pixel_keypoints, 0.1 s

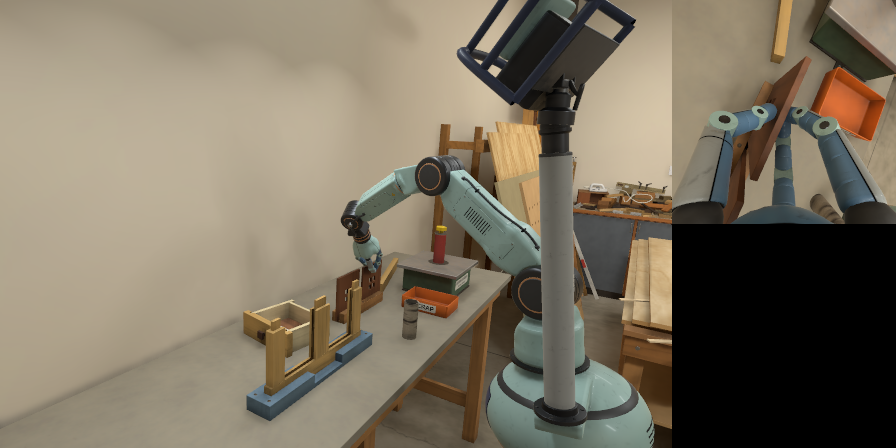R 133 153 1586, 29 72 63, 83 14 -54, 4, tips 0 -18 146, 6 2 147, -6 2 147. Base. Camera 617, 3 -98 -21

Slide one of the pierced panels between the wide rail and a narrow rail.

R528528500529561505543565495t500528482i463480463m536480464 B500500500
